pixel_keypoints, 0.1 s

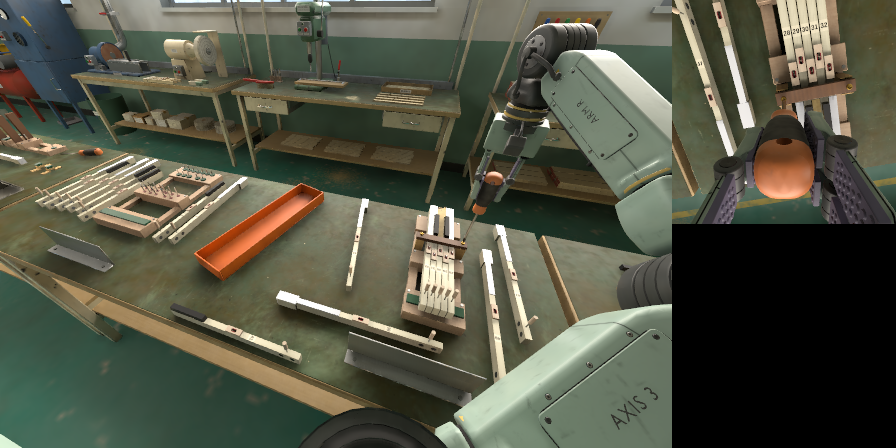R 329 -73 533, 0 75 66, -86 -33 39, 31. Base. Camera 539, 0 -76 -66

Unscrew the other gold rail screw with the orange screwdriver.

R675365503658454496642440510 B500500500
